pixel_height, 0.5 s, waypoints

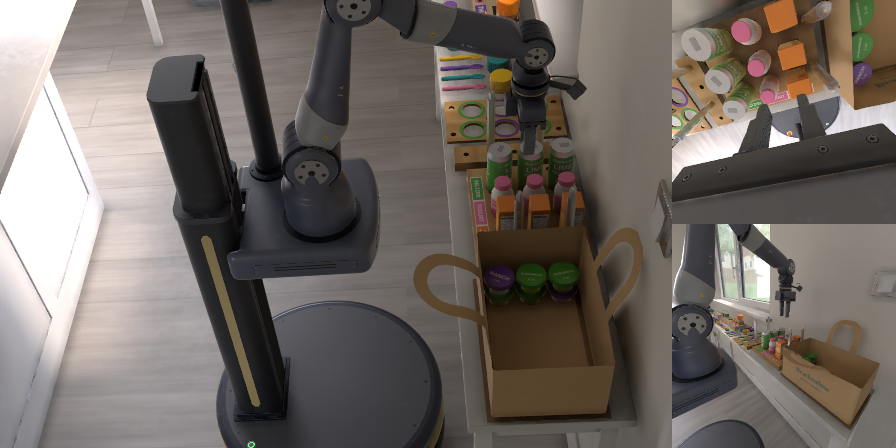R 243 1202 1349, 0 100 -1, -2 -1 -100, 33. Base. Camera 1468, -8 72 69, 99 11 0

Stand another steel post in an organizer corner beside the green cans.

R537092271500500500500
